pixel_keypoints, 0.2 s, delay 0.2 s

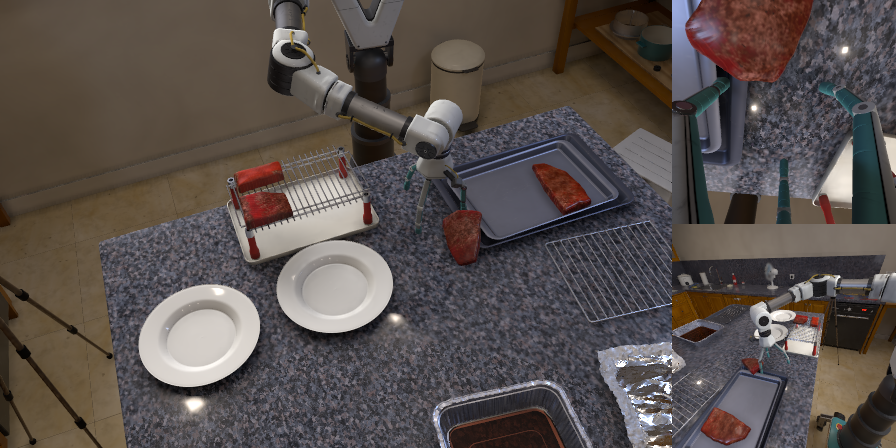R 232 -35 1705, 0 65 76, -100 2 -1, 153, tips 0 -89 200, 60 28 206, -80 46 200. Base. Camera 1258, -7 -68 -73

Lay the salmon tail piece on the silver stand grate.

R593408488624459488552461488t500498500i507510494m511494500 B500500500
